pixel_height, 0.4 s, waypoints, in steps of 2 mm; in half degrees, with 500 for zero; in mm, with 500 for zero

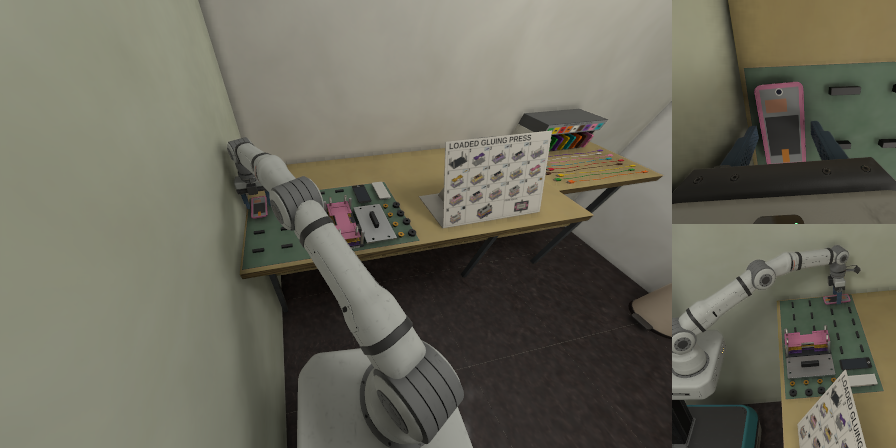R -304 574 672, 0 100 0, 97 0 25, 70. Camera 1456, 0 72 70, 100 0 0

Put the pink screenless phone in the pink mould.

R258204438
